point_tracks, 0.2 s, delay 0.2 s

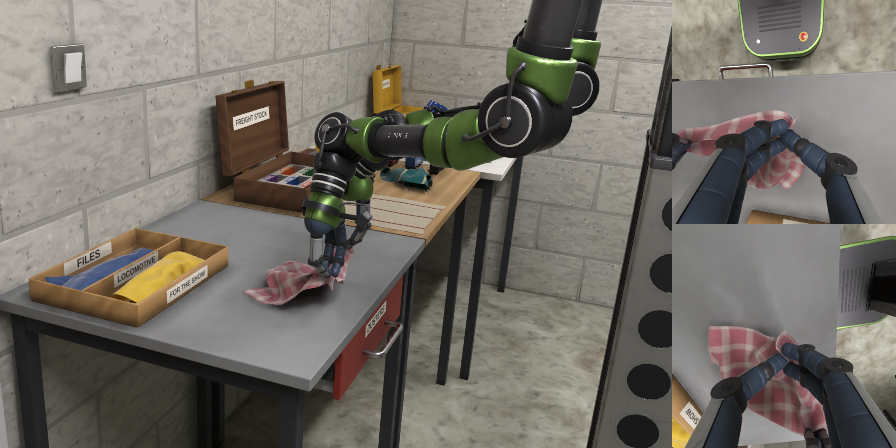R 17 35 1417, -11 97 22, 90 19 -39, 0, tips 0 -6 145, 12 6 147, -12 6 146. L -15 81 1267, 4 88 47, -49 42 -76, 0, tips 0 5 145, 12 -4 146, -12 -4 147. Base. Camera 1381, 5 -94 -33
0: (350.4, 181.6, 1.391)
1: (339.2, 239.3, 1.421)
2: (348.2, 241.3, 1.414)
3: (0.000, -0.006, 0.145)
4: (0.012, 0.006, 0.147)
5: (-0.012, 0.006, 0.146)
10: (323.7, 208.2, 1.211)
11: (323.9, 270.6, 1.260)
12: (329.4, 265.3, 1.275)
13: (0.000, 0.005, 0.145)
14: (0.012, -0.004, 0.146)
15: (-0.012, -0.004, 0.147)
base: (0.000, 0.000, 0.000)

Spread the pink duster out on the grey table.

0: (354.3, 194.6, 1.394)
1: (343.6, 252.0, 1.425)
2: (352.6, 254.0, 1.417)
3: (0.000, 0.010, 0.137)
4: (0.012, -0.007, 0.141)
5: (-0.012, -0.007, 0.140)
10: (329.6, 224.1, 1.214)
11: (329.5, 285.7, 1.263)
12: (334.7, 280.2, 1.278)
13: (0.000, -0.009, 0.137)
14: (0.012, 0.006, 0.141)
15: (-0.012, 0.008, 0.140)
